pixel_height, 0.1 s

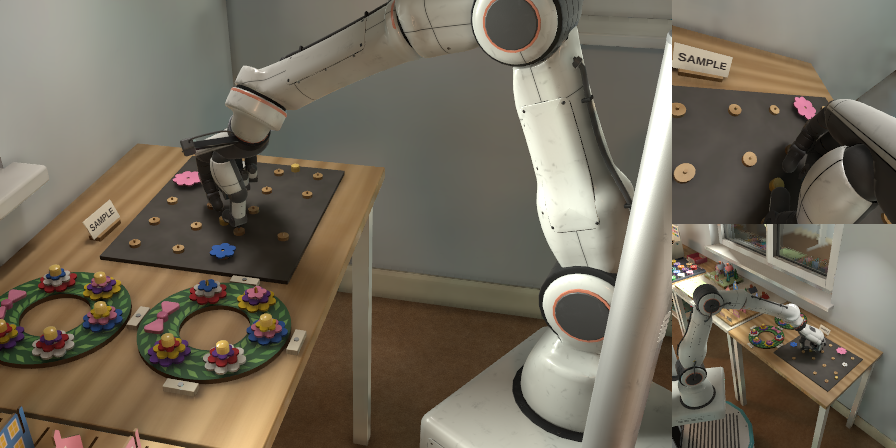R -202 663 1135, 0 100 0, -51 0 86, 10, tips 25 44 154, 25 89 156, 9 62 106, -14 57 94, -31 55 85. Base. Camera 683, -1 52 86, 100 2 0

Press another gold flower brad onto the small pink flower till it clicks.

R225218014500500499497t500502500i500497500m500500500r500500500l500500500 B500500500
